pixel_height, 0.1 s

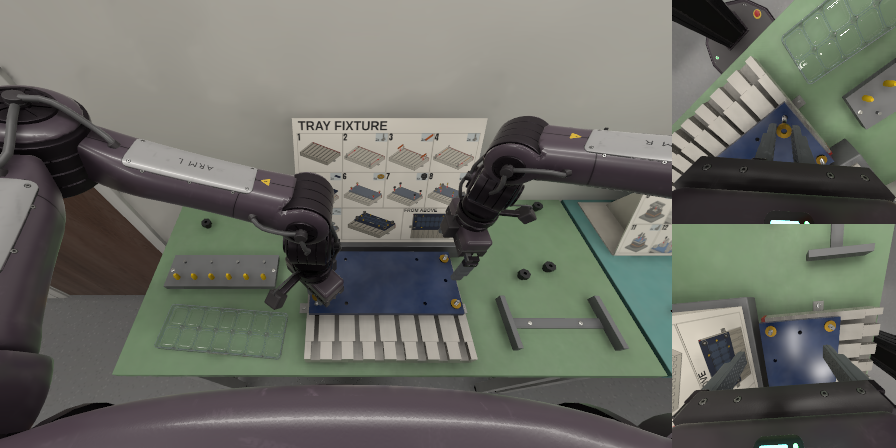R 255 536 311, 0 100 0, 0 0 -100, 110. L -41 567 223, 0 100 -1, -71 0 71, 21. Base. Head 0 54. Camera 673, 0 81 58, 100 0 0

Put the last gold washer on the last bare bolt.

R449250137 L315296092500500500480 B500500500
